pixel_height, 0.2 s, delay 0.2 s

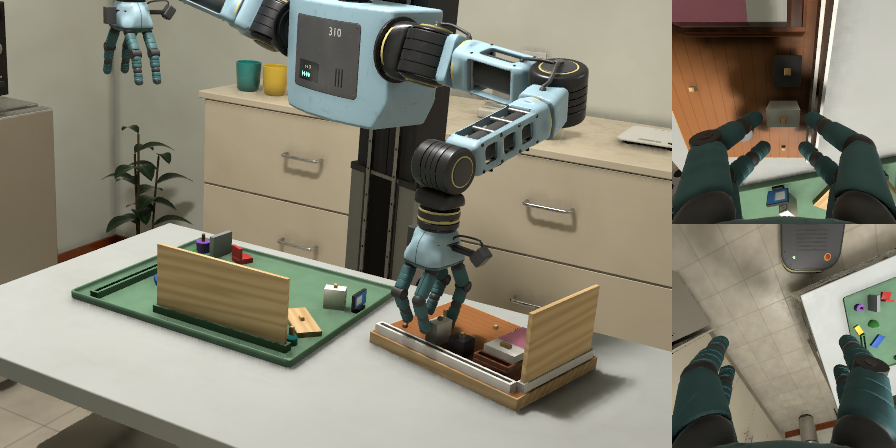R -374 282 1750, 0 100 0, 63 0 -78, 112, tips 19 -66 131, 19 66 131, -19 66 131, -19 -66 131. L 167 520 1219, 0 100 0, -72 1 -69, 43, tips 18 29 131, 19 -30 131, -19 -23 130, -19 25 130. Base. Camera 577, 2 31 95, 100 -6 0

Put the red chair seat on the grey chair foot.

R130071294500500500500 L398288076500543500501t500500500i500500500m500494501r500505501 B500500500
